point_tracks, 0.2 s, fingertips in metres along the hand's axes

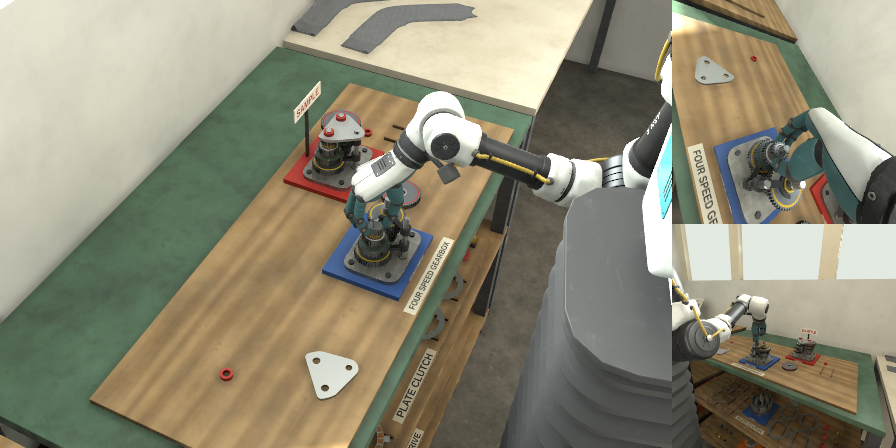R 67 0 1357, 0 71 70, -97 17 -17, 22, tips 14 27 124, 24 64 126, 6 64 126, -10 43 56, -22 42 51. Camera 1074, 1 -71 -70
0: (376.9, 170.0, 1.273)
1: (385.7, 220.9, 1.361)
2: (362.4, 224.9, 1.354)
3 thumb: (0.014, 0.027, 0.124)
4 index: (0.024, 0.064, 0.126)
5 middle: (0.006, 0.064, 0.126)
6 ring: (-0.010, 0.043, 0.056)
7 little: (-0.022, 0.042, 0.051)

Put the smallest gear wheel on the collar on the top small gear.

0: (376.9, 169.9, 1.273)
1: (381.8, 221.5, 1.359)
2: (366.3, 224.2, 1.355)
3 thumb: (0.015, 0.030, 0.124)
4 index: (0.023, 0.062, 0.125)
5 middle: (0.006, 0.062, 0.125)
6 ring: (-0.011, 0.043, 0.056)
